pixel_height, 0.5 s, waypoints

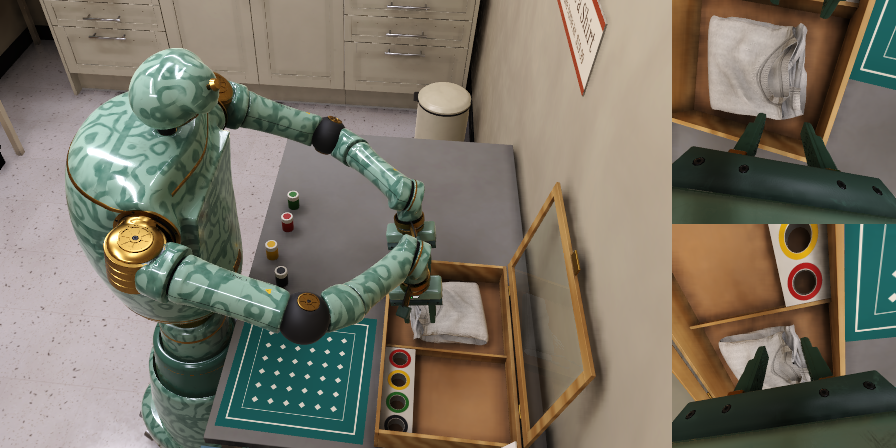R 177 1164 826, 17 99 -1, -98 17 12, 46. L 180 1165 971, 16 96 -21, -98 19 11, 50. Base. Camera 1261, -1 72 69, 100 1 0

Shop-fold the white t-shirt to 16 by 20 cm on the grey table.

R425328042497501505500 L418283043504499505500 B500500500
